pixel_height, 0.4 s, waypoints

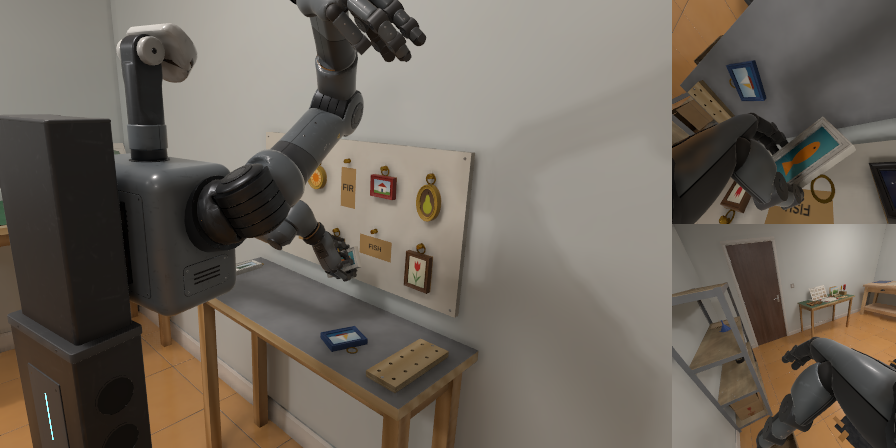R 71 -66 579, 70 71 6, 8 1 -100, 96, tips 17 -10 123, 29 104 124, 6 104 124, -13 40 66. L 43 428 1192, 69 27 67, -19 -83 52, 54, tips 17 -10 124, 27 -81 125, 6 -81 124, -14 -43 56. Base. Camera 596, 1 26 96, 100 -2 0

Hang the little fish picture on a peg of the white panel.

R395047662t500500500i500500500m500500500r500500500 L356257174547508515485t501476496i499512499m500512497r500500500 B500500500
